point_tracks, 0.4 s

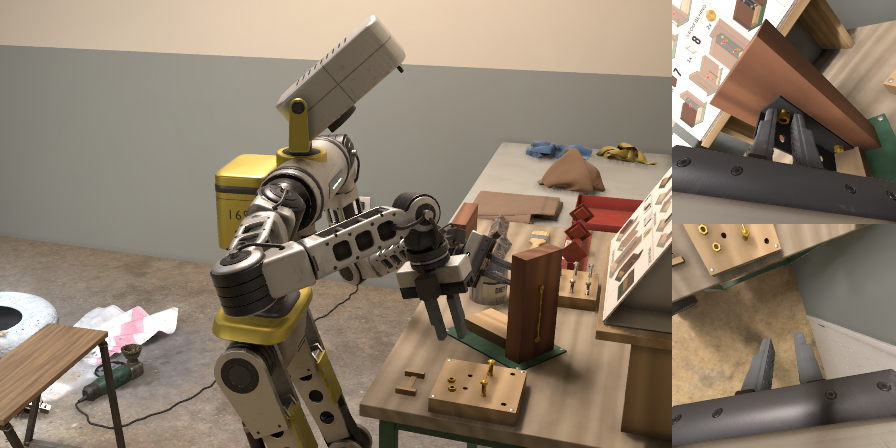R 187 173 1348, 30 92 25, 85 -14 -51, 24. L 373 111 1721, 83 37 -42, -40 91 2, 18. Base. Camera 1667, 0 -94 -33
0: (430.1, 262.6, 1.318)
1: (437.8, 330.9, 1.359)
2: (462.7, 328.9, 1.337)
10: (463.4, 254.0, 1.771)
11: (511.5, 284.9, 1.721)
12: (518.9, 268.2, 1.720)
base: (0.000, 0.000, 0.000)

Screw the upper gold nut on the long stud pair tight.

0: (430.0, 262.5, 1.318)
1: (437.7, 330.8, 1.359)
2: (462.7, 328.8, 1.337)
10: (460.9, 262.7, 1.774)
11: (513.9, 283.4, 1.725)
12: (516.3, 270.6, 1.718)
